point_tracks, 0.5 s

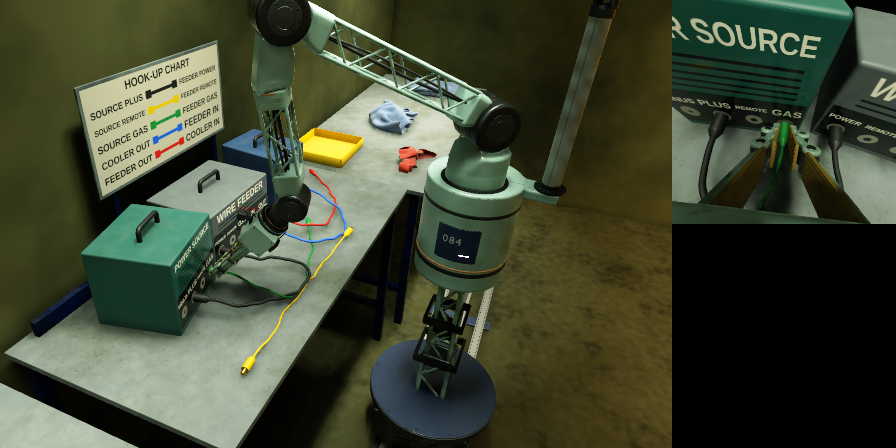R -342 128 1523, -68 55 48, 17 -52 84, 17. Base. Camera 1006, 4 -85 -53
0: (244.1, 244.5, 1.465)
1: (217.7, 269.7, 1.507)
2: (222.1, 262.4, 1.538)
base: (0.000, 0.000, 0.000)

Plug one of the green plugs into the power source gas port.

0: (244.7, 245.3, 1.467)
1: (218.8, 268.3, 1.515)
2: (221.2, 264.4, 1.532)
base: (0.000, 0.000, -0.001)
